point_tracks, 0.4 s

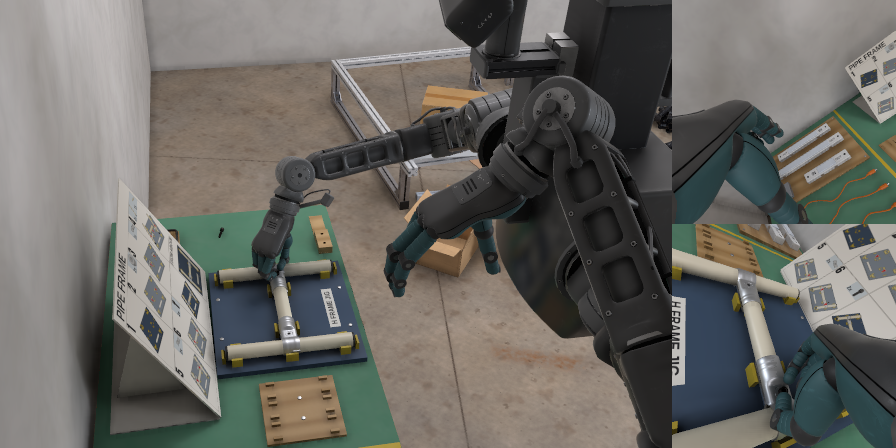R -129 109 1663, -2 81 59, -49 50 -71, 4, tips 17 33 106, 18 61 108, 6 44 74, -10 40 66. L 124 52 889, -3 82 58, 99 -7 15, 96, tips 15 12 123, 21 -106 124, 4 -106 125, -13 -107 122. Base. Camera 1848, 2 -82 -58
0: (273.6, 228.8, 1.592)
1: (278.1, 270.6, 1.671)
2: (271.9, 276.9, 1.654)
3: (0.017, 0.033, 0.106)
4: (0.018, 0.061, 0.108)
5: (0.006, 0.044, 0.074)
6: (-0.010, 0.040, 0.066)
10: (455.2, 179.8, 0.819)
11: (491.3, 264.3, 0.897)
12: (393.7, 272.7, 0.880)
13: (0.015, 0.012, 0.123)
14: (0.021, -0.106, 0.124)
15: (0.004, -0.106, 0.125)
16: (-0.013, -0.107, 0.122)
base: (0.000, 0.000, 0.000)

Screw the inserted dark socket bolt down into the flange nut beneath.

0: (274.5, 229.2, 1.589)
1: (274.1, 270.7, 1.669)
2: (277.1, 277.6, 1.651)
5: (0.006, 0.044, 0.073)
6: (-0.010, 0.040, 0.065)
10: (455.4, 180.1, 0.819)
11: (491.5, 264.6, 0.897)
12: (393.9, 273.1, 0.879)
